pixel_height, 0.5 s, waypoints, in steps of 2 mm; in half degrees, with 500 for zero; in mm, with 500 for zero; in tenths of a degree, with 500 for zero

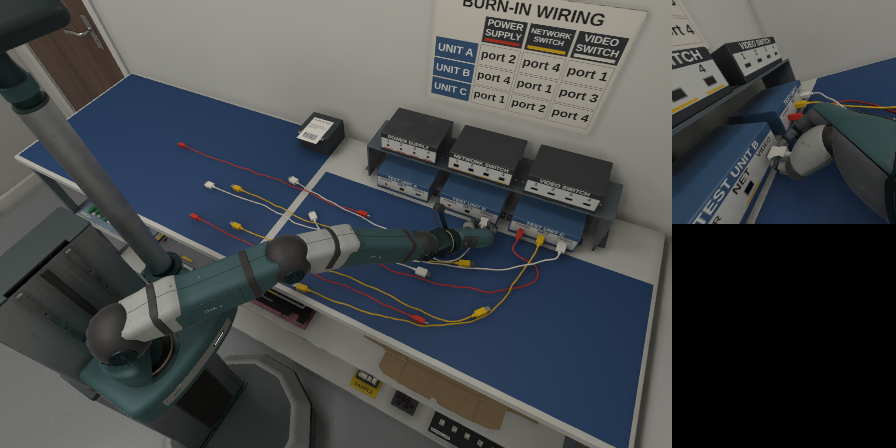R 313 928 703, 40 45 80, 89 1 -45, 6, tips 13 32 124, 16 61 125, 7 45 63. Base. Camera 1819, -8 78 62, 100 10 0

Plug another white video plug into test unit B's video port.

R482219445500499500494t505526490i505473488m500500500 B500500500
